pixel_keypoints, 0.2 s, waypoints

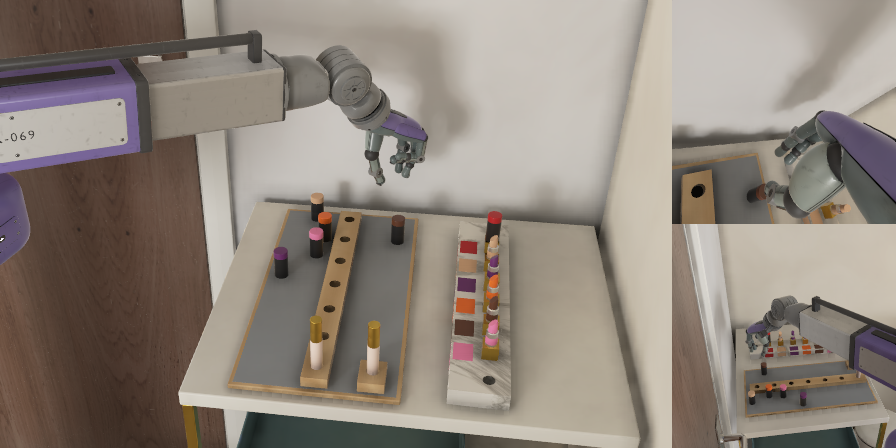R 89 -83 1342, 1 83 55, 80 -34 50, 30, tips 15 25 122, 24 70 123, 6 70 123, -9 31 77, -18 33 68. Base. Camera 1619, 0 -83 -55

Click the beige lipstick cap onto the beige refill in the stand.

R521316519506425517532409519t500500500i500501500m500501500r500500501l500500502 B500500500
